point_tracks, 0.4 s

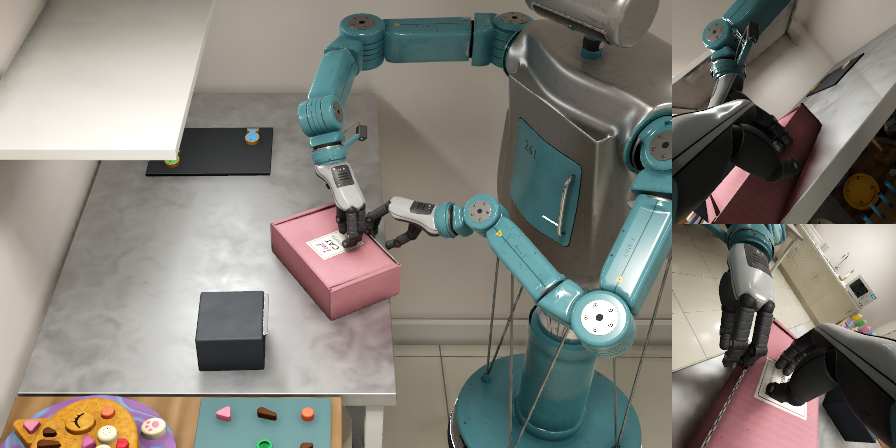R 20 18 1717, -4 81 58, 39 55 -74, 23, tips 16 28 124, 21 66 125, 4 66 125. L 88 25 1759, -50 56 66, 79 60 9, 22, tips 15 -28 124, 21 -65 125, 4 -65 125. Base. Camera 2015, 0 -80 -60
0: (349.2, 177.9, 1.648)
1: (341.5, 226.2, 1.733)
2: (350.7, 239.1, 1.701)
3: (0.016, 0.028, 0.124)
4: (0.021, 0.066, 0.125)
5: (0.004, 0.066, 0.125)
10: (417.2, 199.6, 1.680)
11: (390.3, 242.8, 1.761)
12: (372.9, 229.6, 1.757)
13: (0.015, -0.028, 0.124)
14: (0.021, -0.065, 0.125)
15: (0.004, -0.065, 0.125)
base: (0.000, 0.000, 0.000)

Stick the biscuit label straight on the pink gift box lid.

0: (352.8, 178.9, 1.656)
1: (345.4, 226.5, 1.743)
2: (355.2, 240.0, 1.709)
3: (0.020, 0.025, 0.126)
4: (0.021, 0.067, 0.125)
5: (0.004, 0.067, 0.126)
10: (415.9, 200.4, 1.680)
11: (389.6, 244.0, 1.761)
12: (371.4, 230.2, 1.757)
15: (0.004, -0.069, 0.127)
